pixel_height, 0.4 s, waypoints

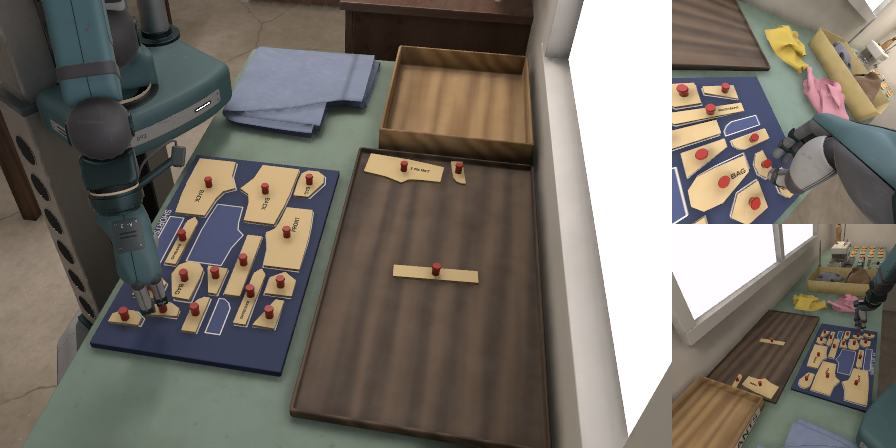R -252 674 608, -7 97 23, 27 24 -93, 16, tips 15 32 124, 23 62 126, 6 62 126. Base. Camera 738, 0 67 74, 100 0 0

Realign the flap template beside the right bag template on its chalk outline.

R161301035500499500499t500500500i500500500m500500500 B500500500
